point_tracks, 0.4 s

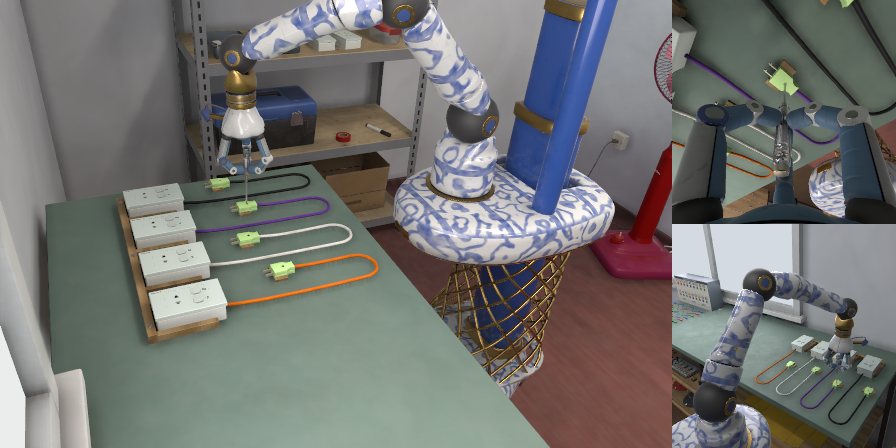R -193 -111 1248, -2 87 50, 82 -27 50, 8, tips 0 -11 131, 8 7 130, -11 7 131. Base. Camera 686, 5 -84 -54
0: (241.7, 118.0, 1.188)
1: (239.4, 172.9, 1.241)
2: (251.0, 170.0, 1.255)
3: (0.000, -0.011, 0.131)
4: (0.008, 0.007, 0.130)
5: (-0.011, 0.007, 0.131)
base: (0.000, 0.000, 0.000)

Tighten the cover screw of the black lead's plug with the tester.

0: (242.3, 119.5, 1.190)
1: (240.8, 173.7, 1.245)
2: (249.7, 172.2, 1.253)
3: (-0.001, -0.001, 0.125)
4: (-0.010, 0.002, 0.118)
5: (0.012, -0.005, 0.108)
